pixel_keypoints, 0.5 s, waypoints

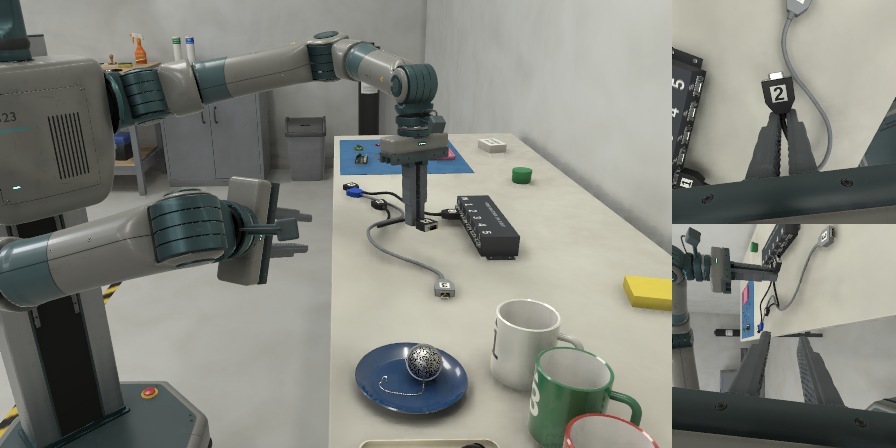R -54 13 822, 39 3 92, -14 99 3, 34. L 156 -11 1097, 5 95 30, -88 18 -44, 9. Camera 484, -2 -93 -37

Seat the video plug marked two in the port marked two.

R398508425448482435443539435 L588398555584483559586478562
